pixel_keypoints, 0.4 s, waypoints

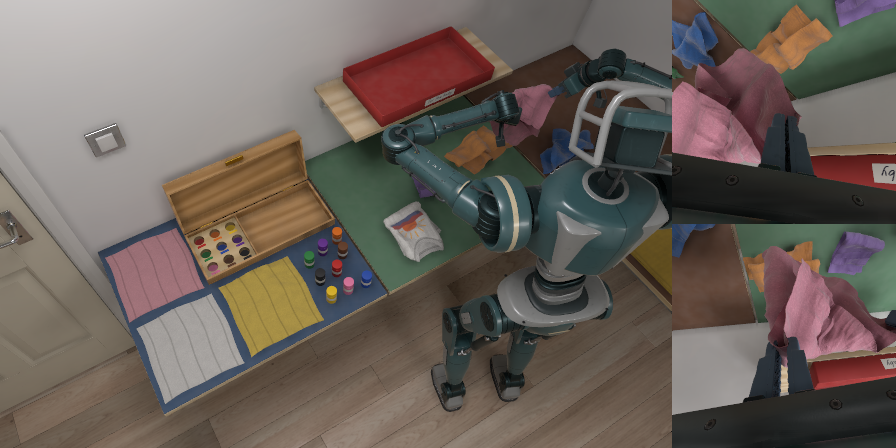R 651 -393 1647, -35 13 93, -75 55 -36, 9. L 478 -320 1662, 16 -5 99, -96 -25 14, 2. Base. Camera 1570, 2 -54 -84

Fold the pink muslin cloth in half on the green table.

R749290507720309506715313508 L663309484657330484661332484 B500500500
